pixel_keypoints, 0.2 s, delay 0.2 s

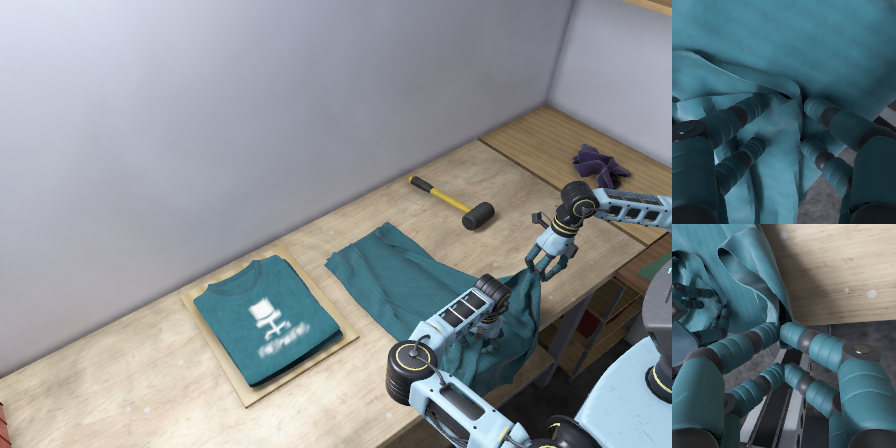R 507 121 1268, -16 79 59, 90 -13 42, 0, tips 18 -9 129, 19 5 128, -19 5 128, -19 -5 128. L 362 300 1305, 7 66 75, 91 27 -32, 28, tips 19 22 131, 19 -22 131, -19 -23 131, -19 22 131. Base. Camera 2049, -5 -71 -71

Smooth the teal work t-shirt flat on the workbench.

R722515500t500519489i500475484m500474482r500526482 L648637500645676503637672496t500475489i500536483m500537483r500465484 B500500500
